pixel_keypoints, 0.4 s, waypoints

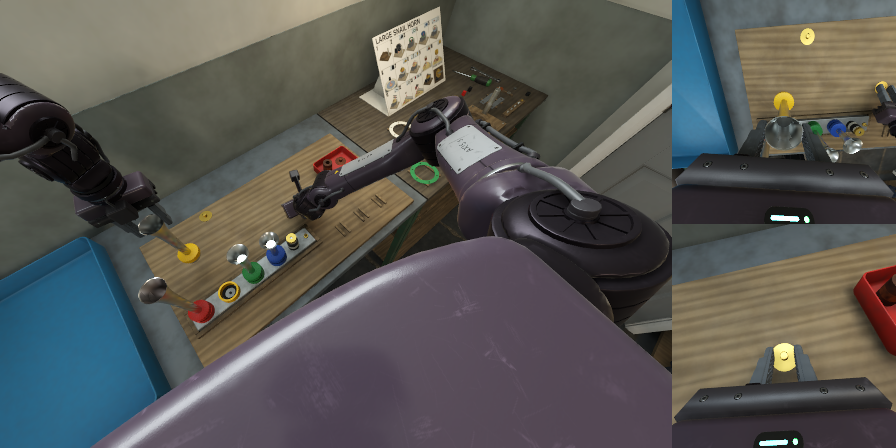R -137 -71 863, -34 -10 94, 85 -45 26, 27. L -394 2 543, 0 49 87, 85 -47 26, 49. Camera 752, 0 -50 -87

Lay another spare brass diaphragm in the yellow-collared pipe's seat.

R467469500457469504462465496 L273449499331490497302509502
